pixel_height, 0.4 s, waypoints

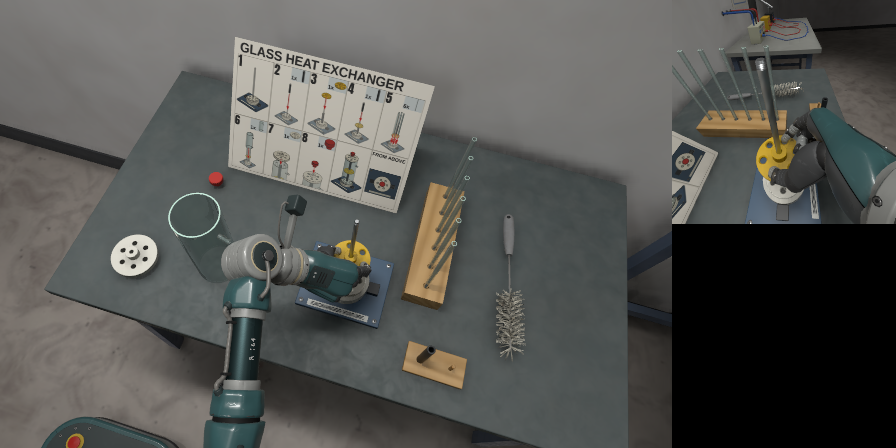R 58 765 321, 32 77 55, 86 1 -50, 26, tips 15 18 124, 15 75 125, 6 44 70, -10 41 62, -22 39 56. Base. Camera 918, 4 89 46, 100 -4 0

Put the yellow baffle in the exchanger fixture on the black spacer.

R341270163500500500483t501514498i501488498m500500501r500500501l501500501 B500500500
